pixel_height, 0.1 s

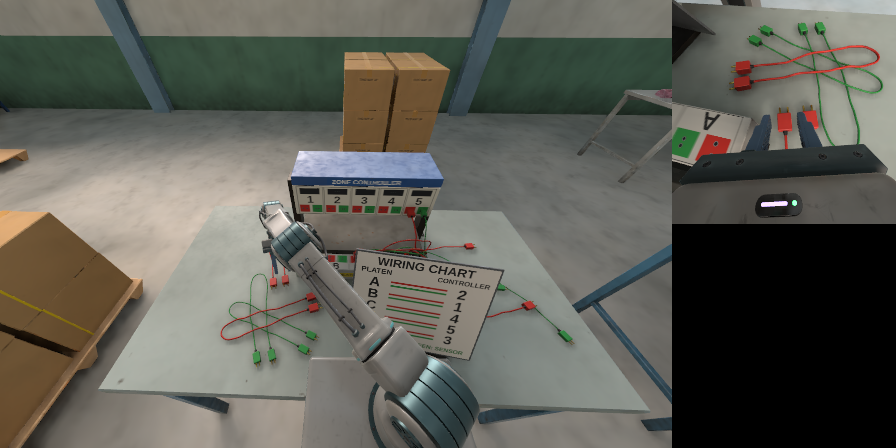R -198 709 476, 17 70 -70, -97 0 -25, 37. Base. Camera 766, 0 70 71, 100 0 0

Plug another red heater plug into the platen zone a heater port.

R283272039500500500500 B500500500
